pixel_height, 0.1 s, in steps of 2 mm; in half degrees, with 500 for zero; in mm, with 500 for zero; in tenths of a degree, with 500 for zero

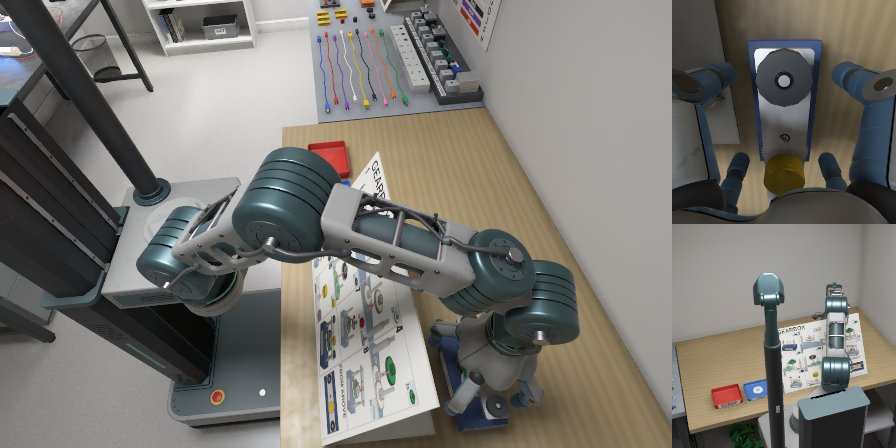R 199 630 165, -1 100 0, 76 1 -65, 129, tips 0 -74 158, 74 0 158, 0 74 158, -74 0 158. Base. Camera 1553, -4 80 60, 100 5 0

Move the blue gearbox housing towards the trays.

R470372448500500500501t500500500i500500500m500500500r500500500 B500500500
